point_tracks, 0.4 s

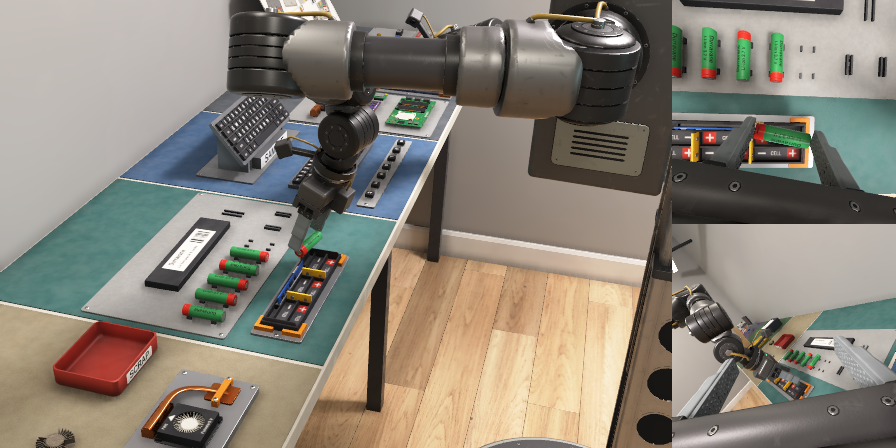R 75 -260 1510, -78 35 -52, -56 -2 83, 110. L -47 15 1403, -32 75 58, 46 -42 78, 64. Camera 745, 2 -88 -48
0: (426.6, 59.5, 1.572)
1: (400.3, 71.5, 1.456)
2: (356.2, 80.7, 1.564)
10: (329.2, 175.1, 1.333)
11: (318.3, 221.3, 1.436)
12: (293.4, 243.0, 1.370)

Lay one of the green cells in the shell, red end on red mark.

0: (426.6, 59.4, 1.572)
1: (400.2, 71.4, 1.456)
2: (356.1, 80.6, 1.564)
10: (337.2, 180.3, 1.336)
11: (319.1, 228.6, 1.431)
12: (304.9, 249.7, 1.369)
